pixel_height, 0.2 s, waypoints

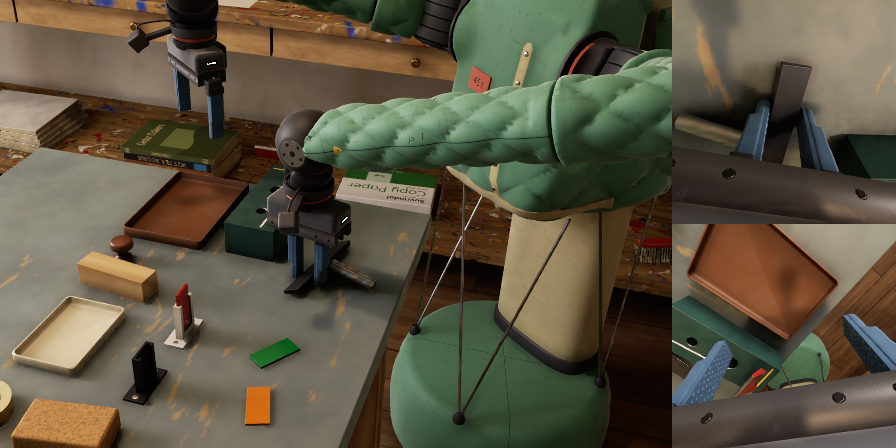R -202 526 1179, 0 100 0, -54 0 84, 110. L -21 669 959, 1 100 0, -87 1 49, 28. Camera 682, 1 52 85, 100 -3 0

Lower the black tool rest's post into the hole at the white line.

R199115156500500500500 L308254042499500500490
